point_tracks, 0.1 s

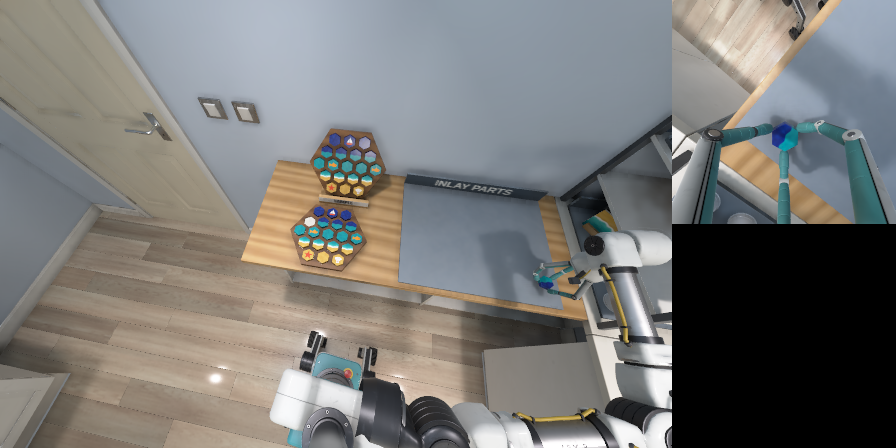R 696 192 836, 1 48 88, -3 -88 48, 43, tips 0 -26 200, 25 14 200, -25 14 199. Base. Camera 880, -1 -48 -88
0: (576.6, 270.0, 0.730)
1: (550.7, 291.1, 0.821)
2: (542.5, 272.2, 0.851)
3: (0.000, -0.026, 0.200)
4: (0.025, 0.014, 0.200)
5: (-0.025, 0.014, 0.199)
base: (0.000, 0.000, 0.000)

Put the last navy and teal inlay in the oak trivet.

0: (559.5, 260.6, 0.718)
1: (535.7, 280.7, 0.812)
2: (526.8, 266.6, 0.835)
3: (0.000, -0.023, 0.199)
4: (0.021, 0.012, 0.200)
5: (-0.020, 0.012, 0.199)
